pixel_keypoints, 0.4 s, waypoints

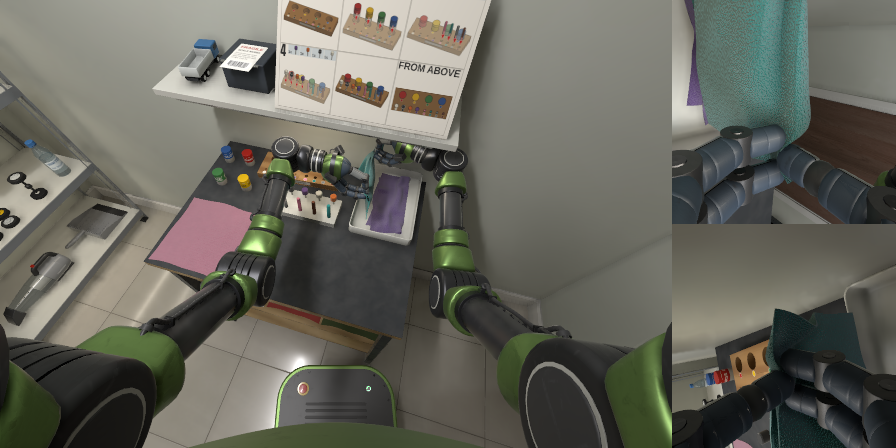R 133 -229 884, -57 -13 81, 56 65 51, 0, tips 0 -3 141, 12 7 145, -12 7 144. L 81 -92 795, 74 48 47, 63 -25 -74, 0, tips 0 5 141, 12 -8 145, -12 -6 144. Base. Head 0 57. Camera 787, 0 -54 -84

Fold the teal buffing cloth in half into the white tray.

R570385501539386501542394501t500514492i500485493m500486493 L497413501531447501526451501t500483490i500516492m500514493 B500500500
